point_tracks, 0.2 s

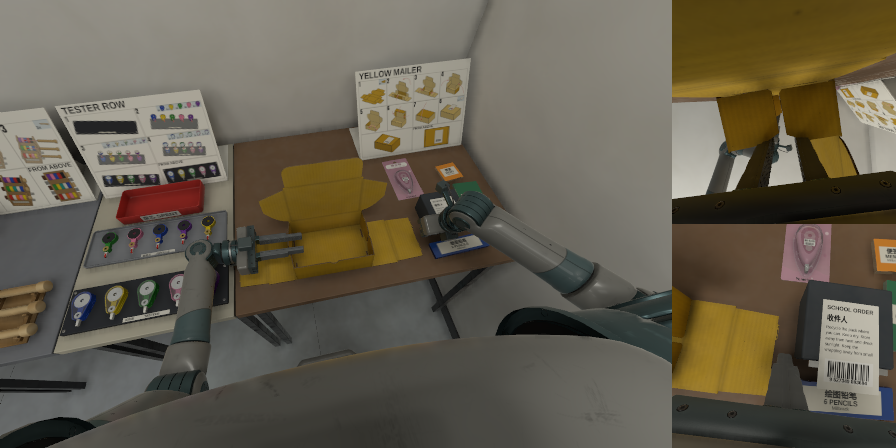R 277 27 841, -7 21 97, 98 -16 10, 0. L -107 54 773, 98 -12 17, -19 -84 51, 32. Base. Head -12 58. Camera 764, 0 -53 -85
0: (441.2, 223.7, 0.724)
1: (420.9, 232.3, 0.840)
2: (427.0, 231.3, 0.842)
10: (254.4, 247.9, 0.753)
11: (296.5, 234.2, 0.786)
12: (298.7, 250.1, 0.760)
base: (0.000, 0.000, 0.000)
head: (-0.210, 1.013)

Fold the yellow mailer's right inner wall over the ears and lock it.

0: (437.8, 227.6, 0.742)
1: (418.5, 235.5, 0.858)
2: (424.5, 234.5, 0.859)
10: (255.0, 249.5, 0.760)
11: (296.7, 235.9, 0.795)
12: (299.0, 252.2, 0.767)
